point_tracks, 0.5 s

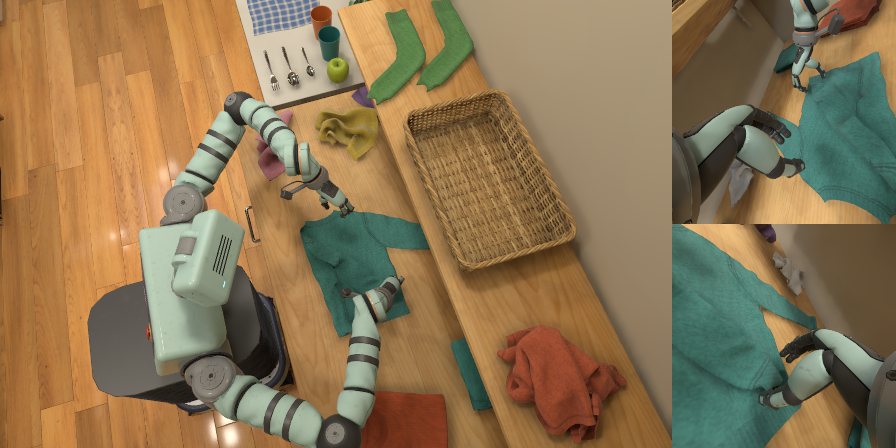R 139 188 1313, 3 38 93, 66 -70 26, 56, tips 13 5 105, 18 73 106, 4 73 105. L -2 -37 1278, 3 39 92, -90 -38 19, 34, tips 13 -16 105, 18 -63 106, 3 -63 105. Base. Camera 2130, -4 -38 -93
0: (389.0, 280.2, 1.202)
1: (377.1, 302.1, 1.303)
2: (394.7, 281.7, 1.323)
3: (0.013, 0.005, 0.105)
4: (0.018, 0.073, 0.106)
5: (0.004, 0.073, 0.105)
10: (332.4, 188.5, 1.168)
11: (325.0, 205.1, 1.284)
12: (343.4, 212.8, 1.273)
13: (0.013, -0.016, 0.105)
14: (0.018, -0.063, 0.106)
15: (0.003, -0.063, 0.105)
base: (0.000, 0.000, 0.000)

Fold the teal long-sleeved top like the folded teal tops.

0: (387.9, 281.7, 1.221)
1: (376.3, 303.2, 1.322)
2: (393.2, 282.9, 1.342)
10: (332.4, 188.6, 1.168)
11: (325.0, 205.1, 1.284)
12: (343.4, 212.8, 1.273)
15: (0.004, -0.063, 0.105)
